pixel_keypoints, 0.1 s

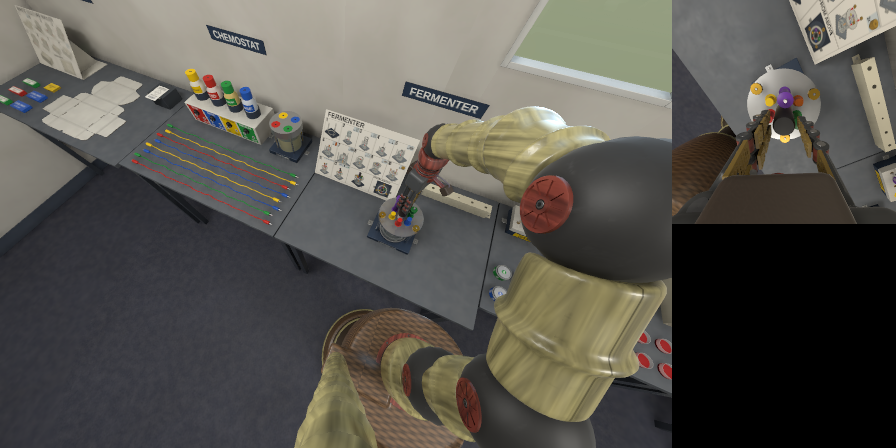R 254 -75 799, 0 44 90, 77 -57 28, 43. Base. Camera 1722, 0 -44 -90

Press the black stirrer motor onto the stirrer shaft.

R590431448567477448587452463 B500500500
